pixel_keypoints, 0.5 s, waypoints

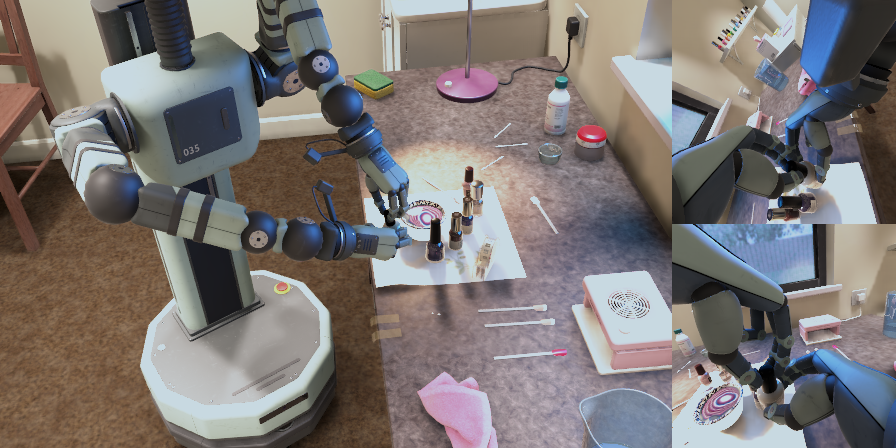R 102 15 1282, 38 -11 92, 91 22 -35, 22, tips 8 19 105, 20 53 106, 8 54 106, -9 36 47. L 92 -21 1261, 14 73 67, -68 -42 60, 10, tips 14 -28 104, 20 -50 105, 6 -50 106, -9 -35 49. Camera 955, -8 -77 -64

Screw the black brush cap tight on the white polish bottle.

R534524500549508498564513502t506533488i497483494m497483492r500500500 L553394505553474501556484503t500488496i499506498m500507497r500499499
